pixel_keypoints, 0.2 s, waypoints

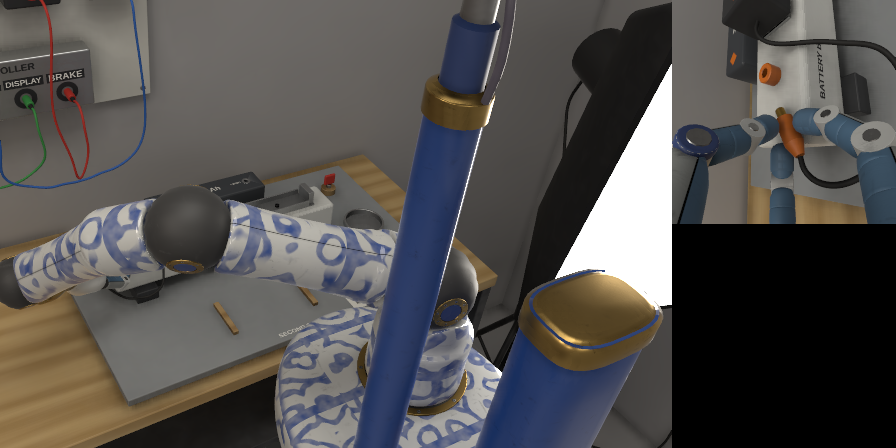R -369 57 1267, 21 -8 97, -25 96 14, 16, tips 0 -13 145, 17 6 146, -15 7 146. Base. Camera 1797, 11 -78 -61

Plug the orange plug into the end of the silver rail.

R239569501281533499277567501t500500500i499499500m499502500 B500500500
